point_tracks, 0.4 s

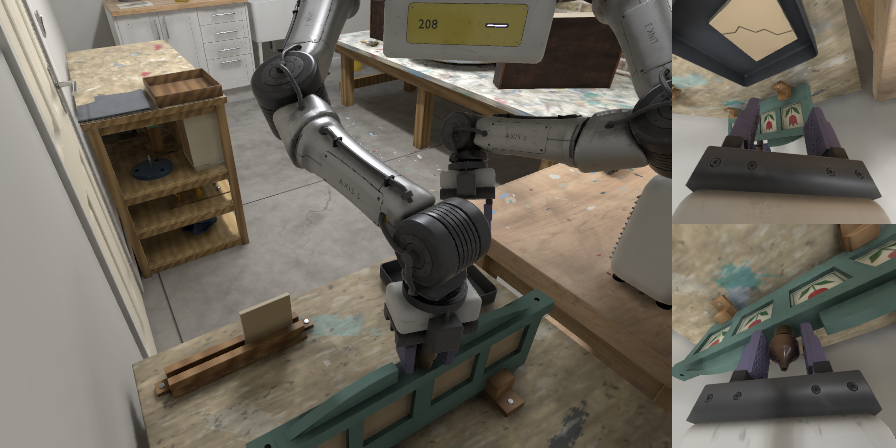R 110 158 530, 2 81 58, 98 -14 16, 40. L 246 4 791, 2 100 1, 93 -1 -36, 56. Base. Camera 1443, -2 -81 -58
0: (434.3, 278.7, 0.461)
1: (400.5, 354.1, 0.526)
2: (446.1, 345.2, 0.535)
10: (466.4, 160.7, 0.790)
11: (489.0, 225.1, 0.777)
12: (446.4, 225.5, 0.805)
base: (0.000, 0.000, 0.000)

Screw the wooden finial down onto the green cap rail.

0: (433.9, 278.9, 0.461)
1: (417.5, 368.9, 0.509)
2: (428.9, 331.9, 0.553)
10: (466.4, 160.7, 0.790)
11: (489.0, 225.0, 0.778)
12: (446.3, 225.4, 0.805)
